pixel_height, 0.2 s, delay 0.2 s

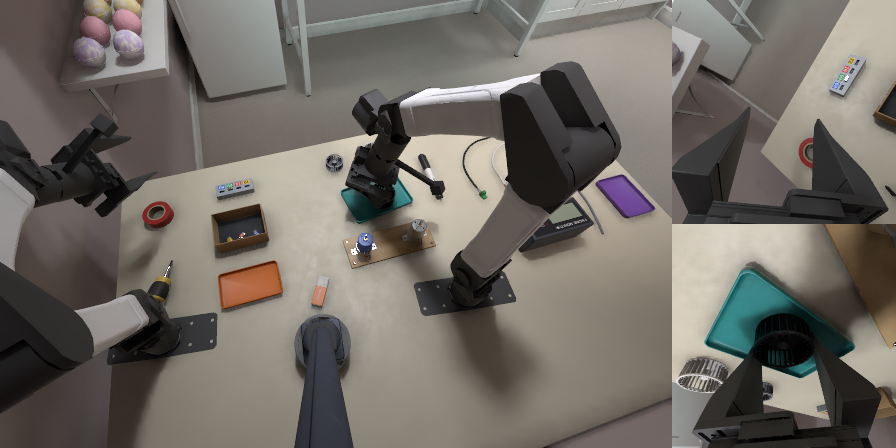R 107 608 427, -23 97 7, -27 0 -96, 58. L -376 453 405, 20 64 74, 54 56 -63, 75. Camera 628, 0 87 50, 100 0 0

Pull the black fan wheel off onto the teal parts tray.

R380194017500500500515 L137156175
